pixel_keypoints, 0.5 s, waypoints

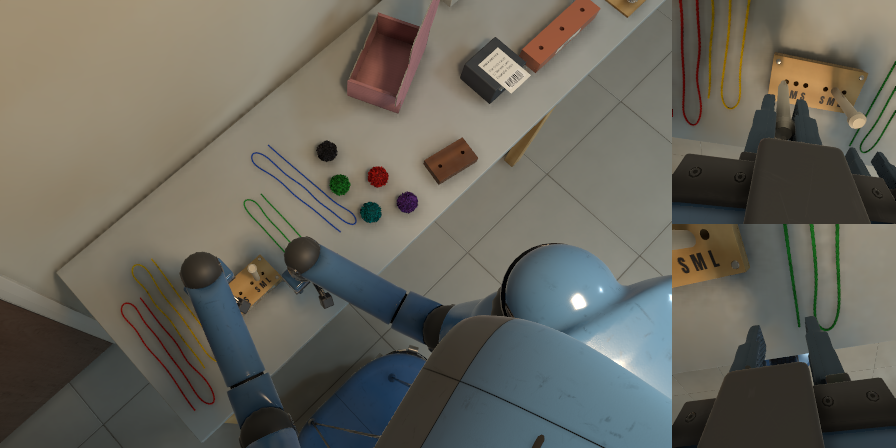R -68 129 1515, -1 29 96, 73 -65 21, 42. L -264 145 1432, -6 25 97, 72 -66 22, 19. Base. Camera 2366, 0 -30 -95

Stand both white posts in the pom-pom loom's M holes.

R479569510471600510491573509 L382583516392591514385600517 B500500500
